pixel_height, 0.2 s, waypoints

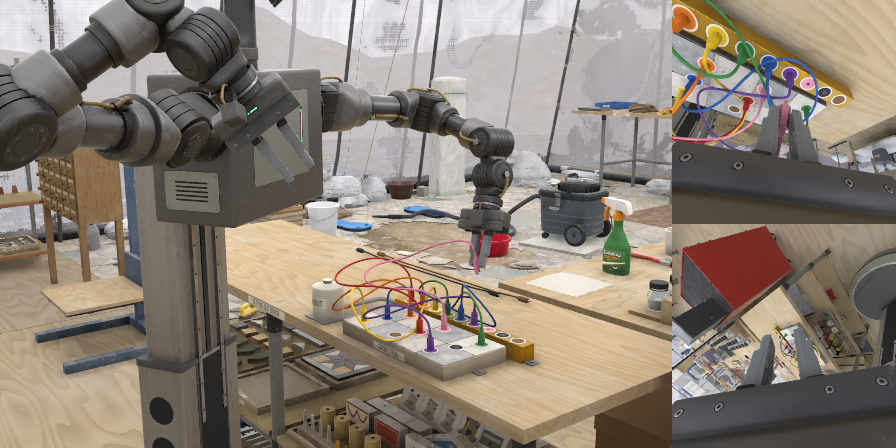R -59 153 1096, 54 80 26, -82 57 -8, 24. L 320 481 1781, -21 91 -36, 80 -5 -60, 13. Base. Camera 659, 0 21 98, 100 2 0

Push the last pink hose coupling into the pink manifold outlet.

R295165506 L486274160489507516487 B500500500
